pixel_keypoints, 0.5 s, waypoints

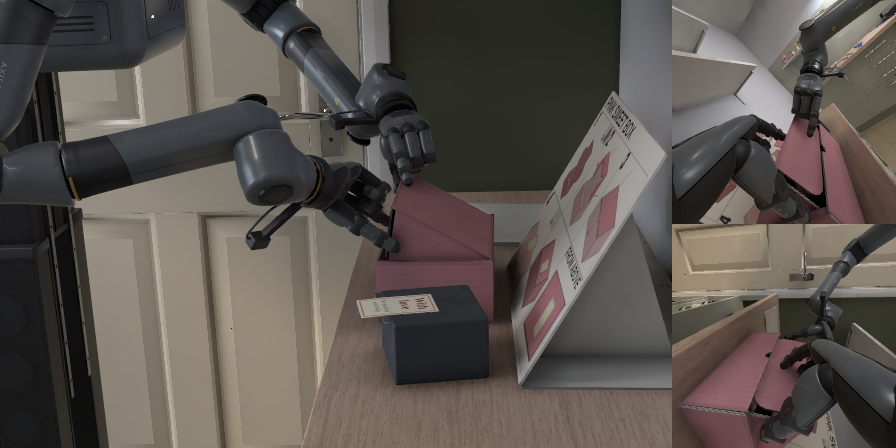R 69 4 1399, 82 52 24, 1 -44 90, 53, tips 17 -1 124, 28 94 126, 6 44 72, -13 40 63. L 107 -54 1531, 20 95 -23, -7 25 97, 65, tips 17 8 123, 29 -104 124, 6 -44 75, -13 -40 67. Base. Camera 506, -5 -96 -27

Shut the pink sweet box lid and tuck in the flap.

R456440475526541482532495475t500506499i500496499m500500503r500500503 L546335483560453507570455509t500499500i499507501m500500500r500500500 B500500500
